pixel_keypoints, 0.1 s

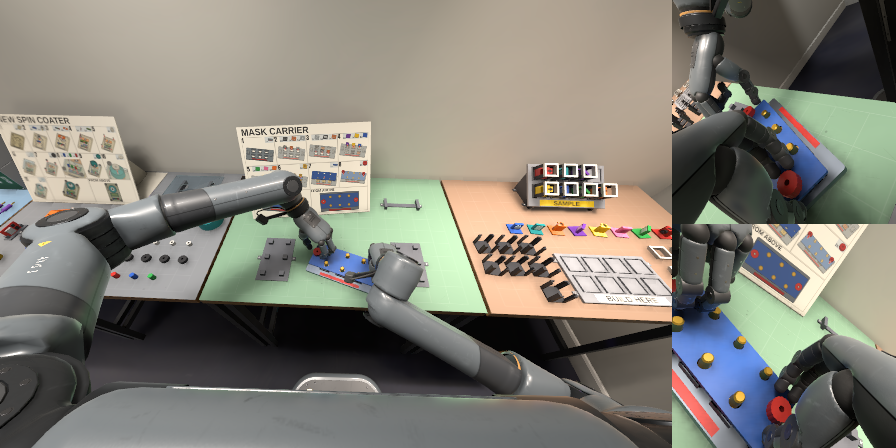R 108 130 629, 0 63 78, 9 -78 62, 34, tips 17 22 124, 26 73 124, 6 72 125, -13 40 65. L -58 77 670, 0 62 78, -86 -40 32, 34, tips 17 -22 124, 26 -72 125, 6 -72 125, -13 -40 65. Base. Camera 619, 0 -62 -78

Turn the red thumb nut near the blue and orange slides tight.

R544532496541580498533556496t500500500i500500500m500500500r500500501 L477500497472536487486538508t500500500i500500500m500500500r500500501 B500500500
